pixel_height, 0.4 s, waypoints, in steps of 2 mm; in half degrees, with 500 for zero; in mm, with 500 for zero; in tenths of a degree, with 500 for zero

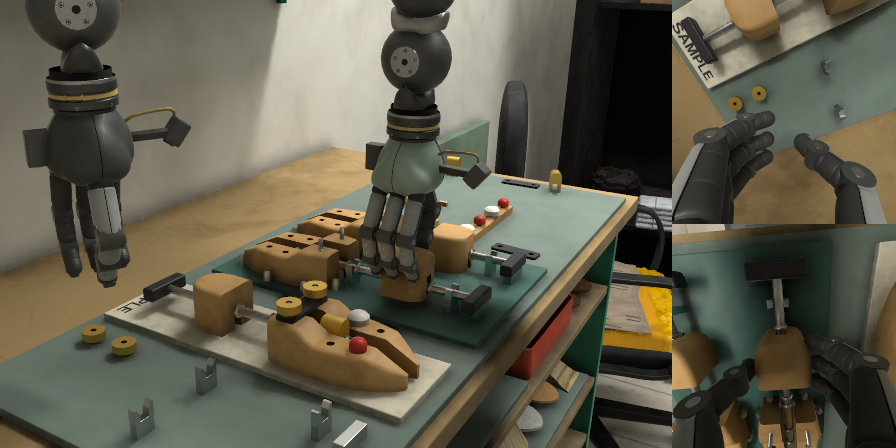R 87 346 837, 0 100 0, -54 -1 -84, 52, tips 0 -36 145, 23 29 146, 0 34 146, -23 33 146. L -221 281 664, 0 100 0, 49 0 -87, 20, tips 0 19 145, 23 -18 147, 0 -18 147, -23 -18 147. Base. Camera 1320, 0 34 94, 100 -1 0

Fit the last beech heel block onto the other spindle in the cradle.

R406263482500500500485t500510498i500494499m500494499r500494499 L101260519500500500499t500500500i500500500m500500500r500500500 B500500500
